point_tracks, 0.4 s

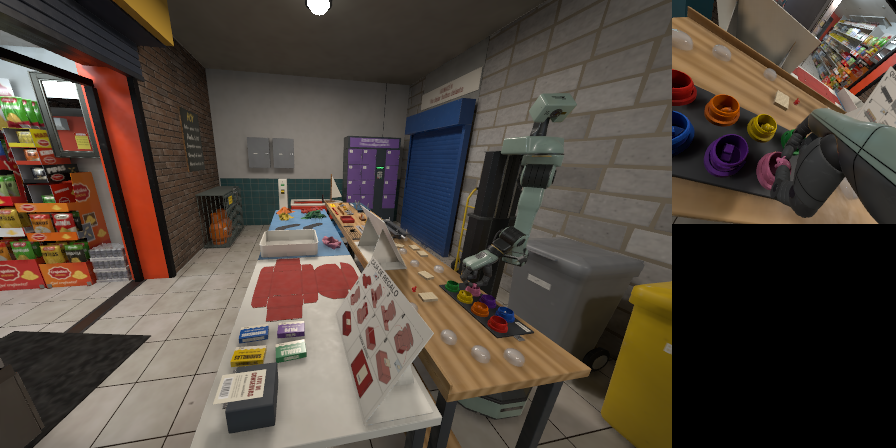R 600 273 983, -3 96 28, -100 -5 8, 4, tips 22 39 129, 25 69 131, 8 54 78, -13 51 69. Base. Camera 565, 2 -96 -28
0: (477.2, 260.2, 0.949)
1: (474.4, 285.3, 0.982)
2: (468.8, 284.9, 0.984)
3: (0.022, 0.039, 0.129)
4: (0.025, 0.069, 0.131)
5: (0.008, 0.054, 0.078)
6: (-0.013, 0.051, 0.069)
base: (0.000, 0.000, 0.000)

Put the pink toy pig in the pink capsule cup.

0: (477.2, 260.2, 0.949)
1: (474.7, 285.3, 0.982)
2: (468.6, 284.9, 0.984)
3: (0.022, 0.038, 0.129)
4: (0.025, 0.070, 0.131)
5: (0.008, 0.053, 0.079)
